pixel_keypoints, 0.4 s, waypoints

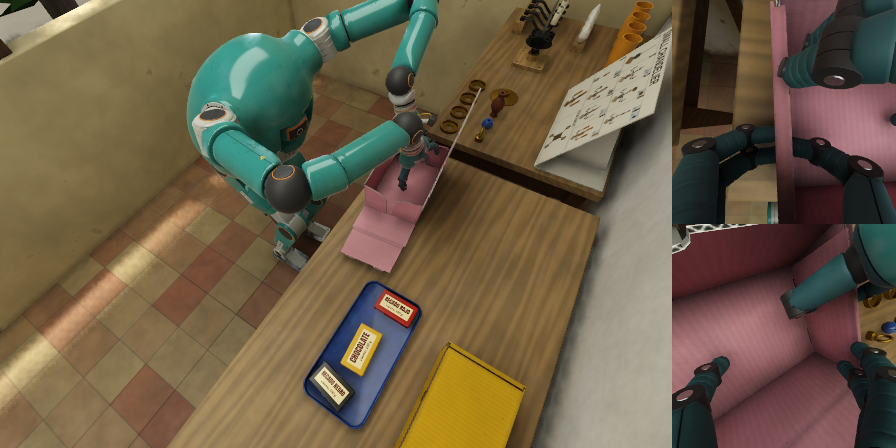R 235 -160 947, 34 22 91, 62 -78 -5, 125, tips 0 -69 145, 12 78 143, -12 67 147. L 243 -213 1020, 33 68 65, -55 70 -46, 6, tips 0 11 129, 12 -13 130, -12 -11 131. Base. Camera 785, -6 -53 -84

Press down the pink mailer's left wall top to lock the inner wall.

R577393515565447509594397518t500501500i500449507m500501500 L570345500577398502578394498t500499500i500502499m500502499 B500500500
